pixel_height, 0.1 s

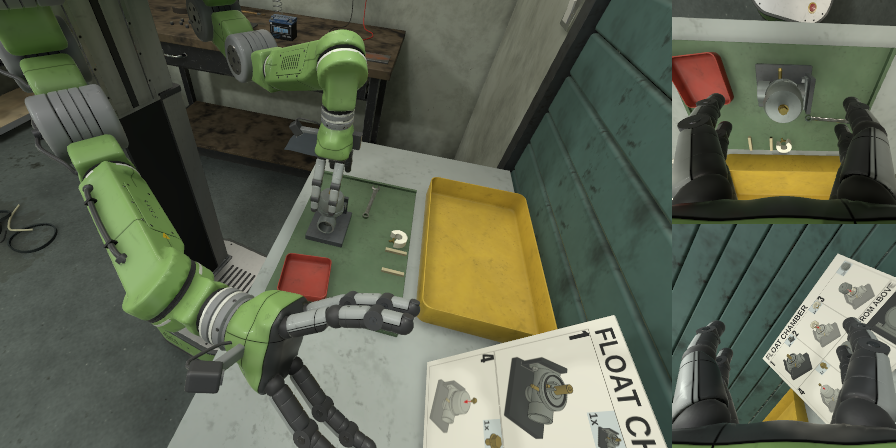R 57 298 86, 89 -11 -44, -18 80 -57, 126, tips 18 -74 147, 18 74 147, -18 74 147, -18 -74 147. L 22 444 539, 0 100 0, 24 0 97, 126, tips 18 74 147, 18 -74 147, -18 -73 147, -18 73 147. Base. Camera 591, 5 72 69, 100 -7 0

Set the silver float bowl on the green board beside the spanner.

Rt500500500i500500500m500500500r500500500 L331186142500500500496t500491500i500506500m500505500r500494500 B500500500
